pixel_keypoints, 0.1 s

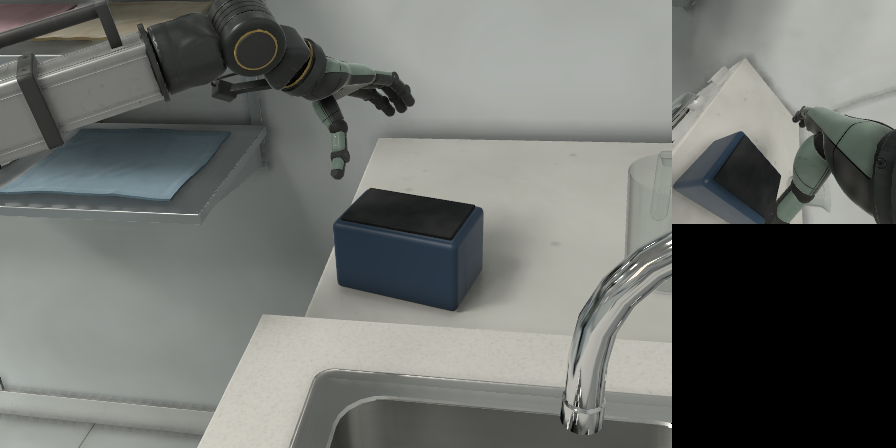R 45 -95 984, 50 81 31, 44 -55 71, 96, tips 15 -36 106, 21 130 107, 4 131 108, -12 131 105. Camera 589, -7 -87 -49

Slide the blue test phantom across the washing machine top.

done
